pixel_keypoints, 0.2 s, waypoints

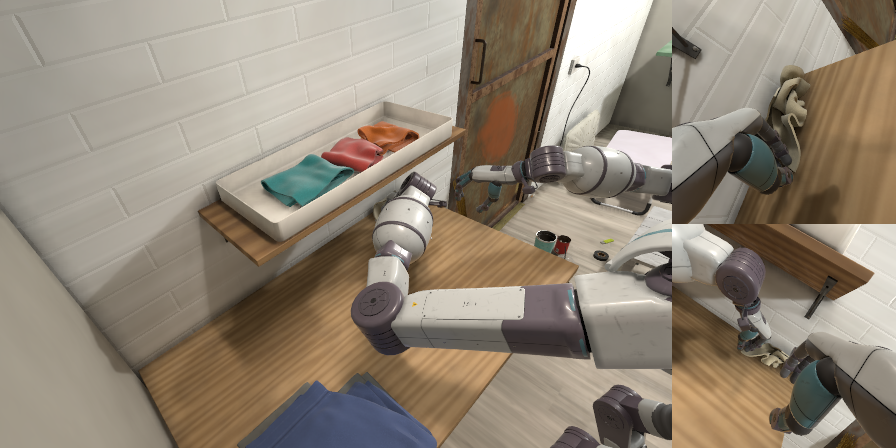R 434 -73 1204, -20 65 73, -76 -57 30, 55, tips 21 21 153, 30 95 155, 6 96 155. L 188 6 1301, -23 78 58, 14 61 -78, 4, tips 21 -46 153, 30 -71 154, 6 -70 155. Base. Camera 844, -11 -78 -61

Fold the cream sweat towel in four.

R651423500641474501623457499t500501500i500500500m501500500 L565462494553506497552503491t501500500i500501500m500500500 B500500500
